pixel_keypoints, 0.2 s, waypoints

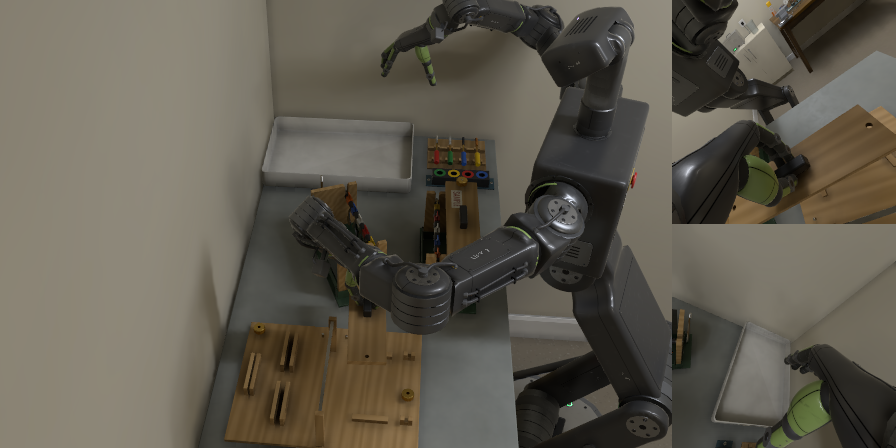R 170 -346 1972, 1 74 67, -92 -25 30, 96, tips 15 -12 123, 21 106 124, 4 106 125, -13 107 122, -28 104 102. L 62 147 1628, 1 75 66, -100 -1 2, 11, tips 15 -33 124, 24 -59 125, 7 -60 125, -10 -41 57, -22 -41 51. Base. Camera 1390, -1 -74 -67

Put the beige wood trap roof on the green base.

R574210500595286500548271500 L529504497523573497533572498t501488496i499507498m499507497r500500500l500500500 B500500500
